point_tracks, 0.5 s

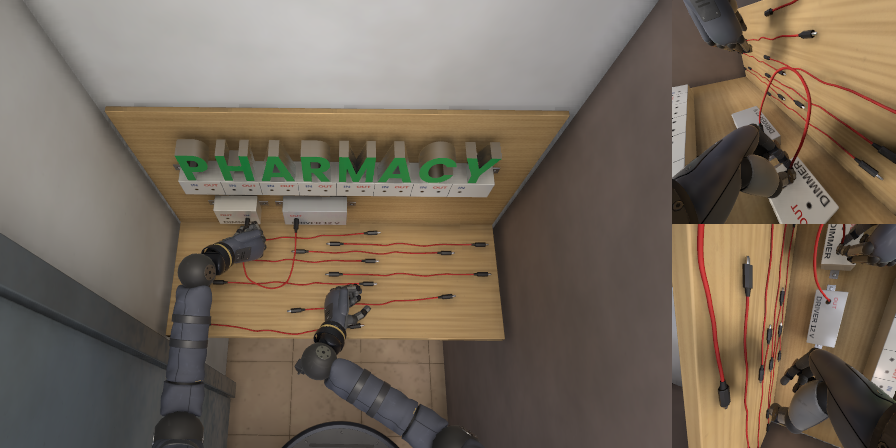R 59 179 1245, 74 -9 66, -41 -84 35, 17, tips 15 24 124, 15 69 125, 7 44 74, -10 41 66, -21 39 59. L -209 15 1248, -15 -54 83, -96 -12 -25, 0, tips 18 -38 124, 19 -54 126, 7 -45 62, -10 -43 56, -22 -42 51. Base. Camera 1287, 0 -39 -92
0: (321.4, 309.6, 1.165)
1: (363.7, 306.4, 1.239)
2: (356.9, 292.4, 1.251)
3: (0.015, 0.024, 0.124)
4: (0.015, 0.069, 0.125)
5: (0.007, 0.044, 0.074)
6: (-0.010, 0.041, 0.066)
7: (-0.021, 0.039, 0.059)
10: (246.9, 259.7, 1.149)
11: (241.8, 228.8, 1.246)
12: (250.3, 229.8, 1.251)
13: (0.018, -0.038, 0.124)
14: (0.019, -0.054, 0.126)
15: (0.007, -0.045, 0.062)
16: (-0.010, -0.043, 0.056)
17: (-0.022, -0.042, 0.051)
base: (0.000, 0.000, 0.000)

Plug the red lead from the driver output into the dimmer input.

0: (321.5, 308.8, 1.167)
1: (363.7, 305.7, 1.241)
2: (356.9, 291.8, 1.253)
3: (0.015, 0.025, 0.124)
6: (-0.010, 0.041, 0.065)
10: (247.0, 261.1, 1.149)
11: (241.7, 229.9, 1.246)
12: (250.3, 230.9, 1.251)
13: (0.016, -0.044, 0.122)
14: (0.018, -0.048, 0.124)
15: (0.007, -0.044, 0.064)
16: (-0.010, -0.043, 0.057)
17: (-0.021, -0.041, 0.052)
